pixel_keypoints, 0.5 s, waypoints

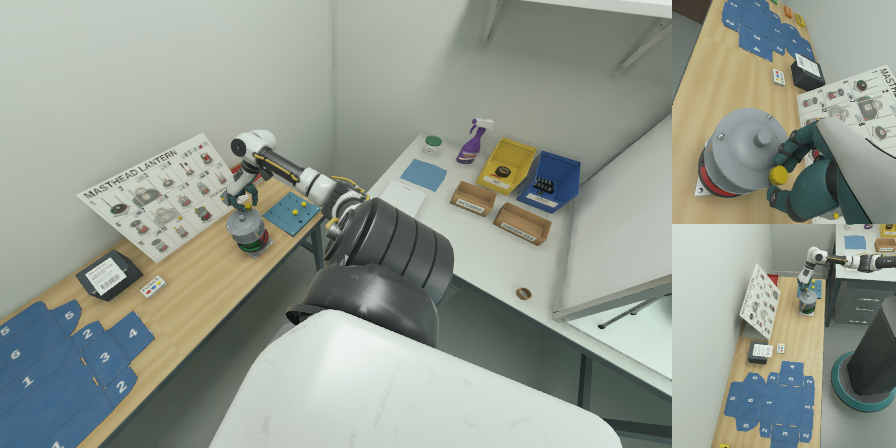R -300 -65 764, 1 59 81, -89 37 -26, 23, tips 15 28 124, 23 66 125, 6 66 125, -10 40 66, -22 39 59. Base. Head -69 54. Camera 1553, 0 -59 -81

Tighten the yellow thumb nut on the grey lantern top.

R399431497415466501409475493t500500500i500500500m500499500r500501500l501500500 B500500500 E500500
